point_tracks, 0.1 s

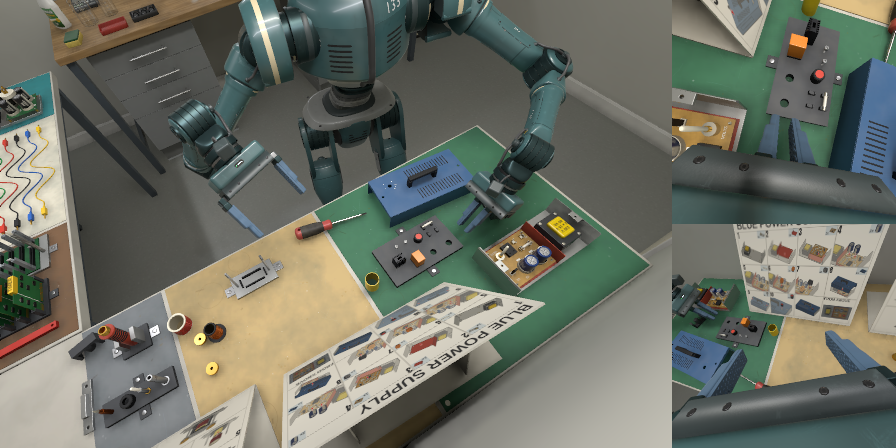R -108 -28 604, 66 70 26, -60 71 -37, 110. L 316 1 773, -39 70 60, -50 -71 49, 15. Base. Camera 747, -9 -52 -85
0: (230.3, 160.4, 0.573)
1: (299.9, 185.5, 0.628)
2: (253.8, 232.8, 0.580)
10: (500.2, 185.3, 0.701)
11: (460.3, 218.2, 0.782)
12: (470.5, 228.5, 0.765)
base: (0.000, 0.000, 0.000)

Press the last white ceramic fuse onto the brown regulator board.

0: (230.3, 160.5, 0.573)
1: (299.9, 185.5, 0.628)
2: (253.7, 232.9, 0.580)
10: (475.5, 181.3, 0.714)
11: (438.6, 214.0, 0.795)
12: (448.0, 224.1, 0.777)
